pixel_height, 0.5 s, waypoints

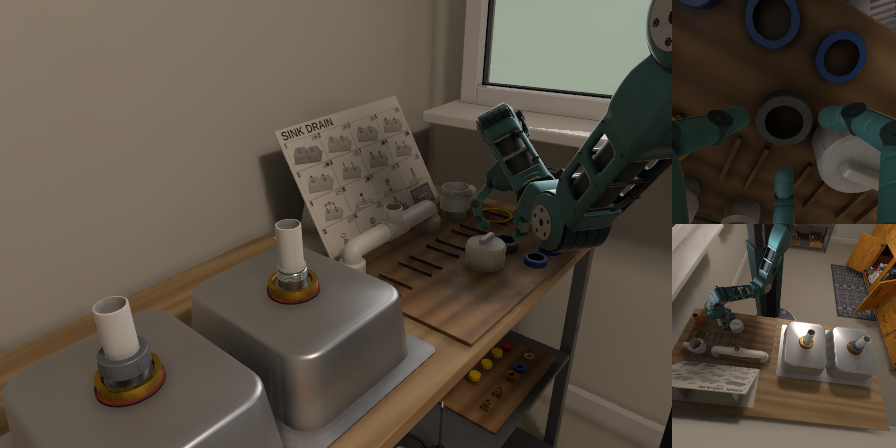R 340 492 1001, 0 100 0, -74 0 -67, 66, tips 0 -42 148, 36 20 148, -36 21 148. Base. Camera 553, -2 43 90, 100 4 0

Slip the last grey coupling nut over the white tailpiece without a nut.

R504242023500500500499t500500500i500500500m500500500 B500500500
